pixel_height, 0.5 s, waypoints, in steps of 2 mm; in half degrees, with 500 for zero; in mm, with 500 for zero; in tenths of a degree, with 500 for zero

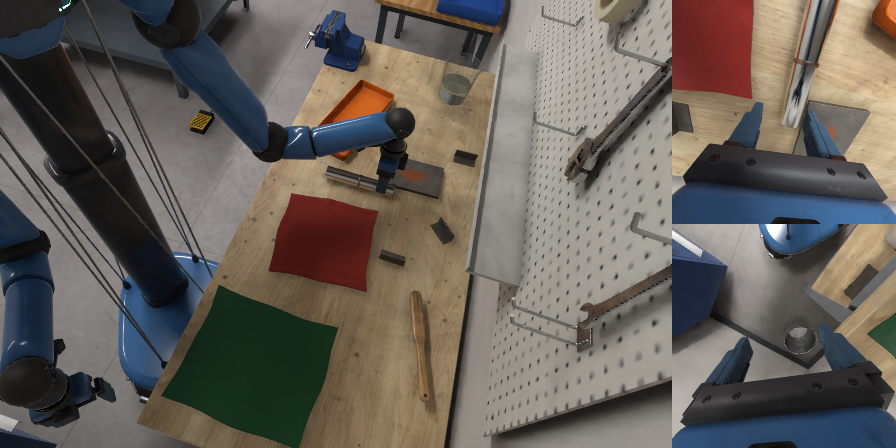R -436 983 156, 0 100 -1, 88 0 47, 94. L 217 954 765, 0 100 0, 27 0 96, 57. Base. Camera 1930, 7 84 54, 100 -8 0

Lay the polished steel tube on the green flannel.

R083406474 L366172484500501500500 B500500500
